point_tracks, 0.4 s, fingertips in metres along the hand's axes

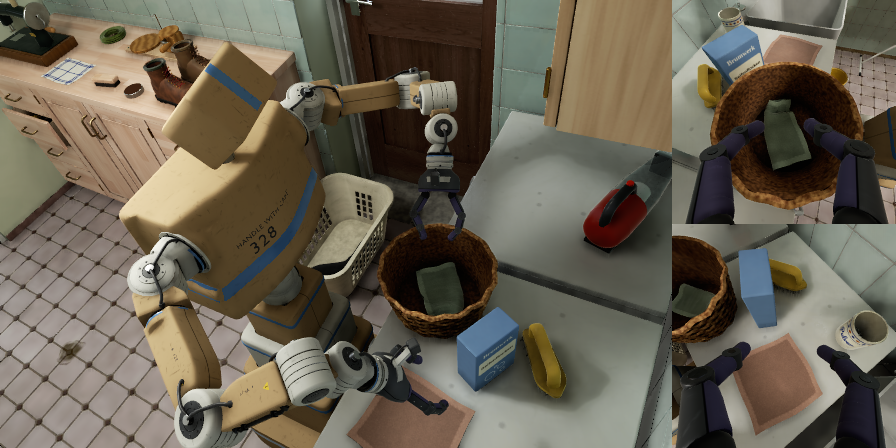R 169 287 962, 71 27 66, 37 65 -66, 78, tips 0 -48 146, 0 47 147. L 231 23 1196, -2 100 6, -96 -4 27, 46, tips 0 31 146, 0 -31 146. Camera 1139, -18 -65 -74
0: (385.3, 374.8, 0.883)
1: (415.0, 358.0, 0.994)
2: (441.0, 403.8, 0.929)
3 thumb: (0.000, -0.048, 0.146)
4 index: (0.000, 0.047, 0.147)
10: (438.1, 180.2, 1.189)
11: (421.9, 232.5, 1.205)
12: (451.2, 233.7, 1.187)
13 thumb: (0.000, 0.031, 0.146)
14 index: (0.000, -0.031, 0.146)

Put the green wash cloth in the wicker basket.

0: (385.6, 375.2, 0.883)
1: (415.2, 358.4, 0.994)
2: (441.1, 404.0, 0.929)
3 thumb: (0.000, -0.047, 0.146)
10: (433.1, 207.8, 1.179)
11: (417.4, 259.4, 1.205)
12: (446.6, 261.0, 1.188)
